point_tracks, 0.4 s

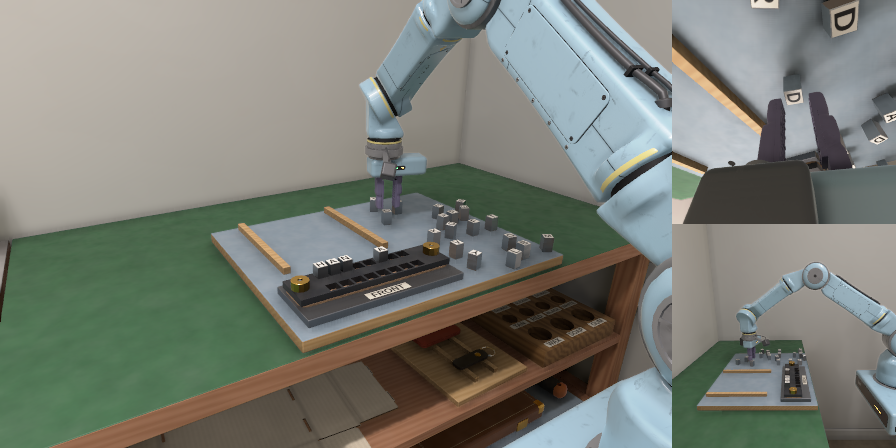R 88 -43 909, 1 93 37, 98 -9 19, 21. Camera 363, 0 -93 -37
0: (383.4, 137.5, 0.864)
1: (371.1, 201.2, 0.905)
2: (391.8, 199.5, 0.913)

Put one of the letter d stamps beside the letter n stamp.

0: (383.0, 146.8, 0.870)
1: (370.8, 209.6, 0.911)
2: (391.4, 207.9, 0.919)
